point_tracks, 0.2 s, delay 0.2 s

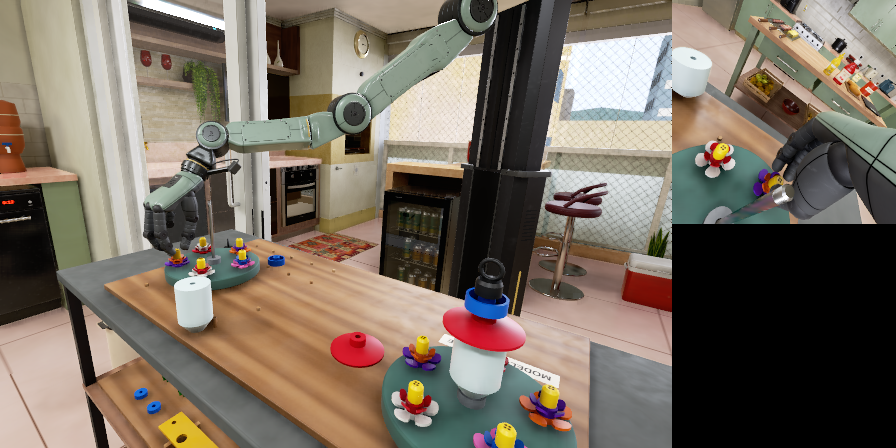R -361 47 758, -2 96 27, -64 19 -74, 15, tips 19 39 148, 31 75 151, 8 72 150, -13 48 79. Base. Camera 345, 3 -96 -26
0: (169.8, 191.5, 0.726)
1: (183.3, 242.0, 0.772)
2: (167.8, 245.7, 0.745)
3: (0.019, 0.039, 0.148)
4: (0.031, 0.075, 0.151)
5: (0.008, 0.072, 0.150)
6: (-0.013, 0.048, 0.079)
base: (0.000, 0.000, 0.000)

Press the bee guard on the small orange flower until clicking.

0: (170.6, 195.2, 0.729)
1: (181.7, 245.9, 0.771)
2: (170.6, 248.6, 0.752)
3: (0.019, 0.043, 0.148)
4: (0.030, 0.069, 0.150)
5: (0.007, 0.070, 0.150)
